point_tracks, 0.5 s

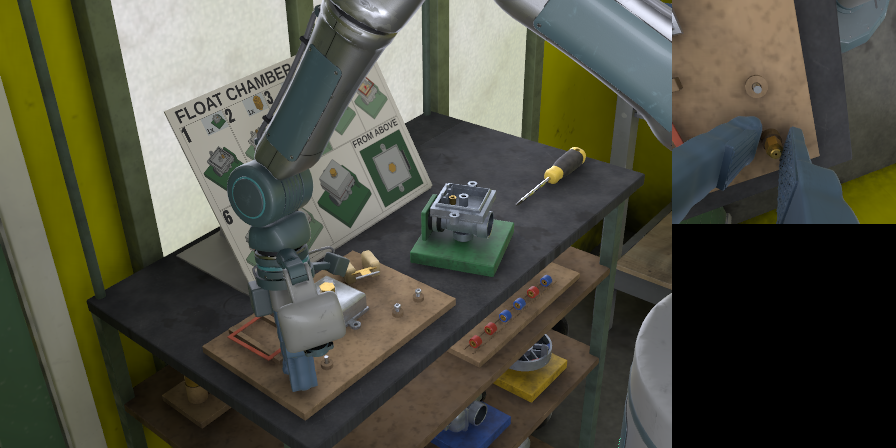R -42 191 1065, 14 94 32, 26 28 -93, 20. Base. Camera 745, -7 -85 -52
0: (286.6, 288.3, 1.026)
1: (297.9, 369.5, 1.083)
2: (305.0, 383.7, 1.046)
base: (0.000, 0.000, 0.000)

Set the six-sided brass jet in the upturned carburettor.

0: (286.8, 288.5, 1.027)
1: (298.8, 371.7, 1.078)
2: (303.7, 381.5, 1.053)
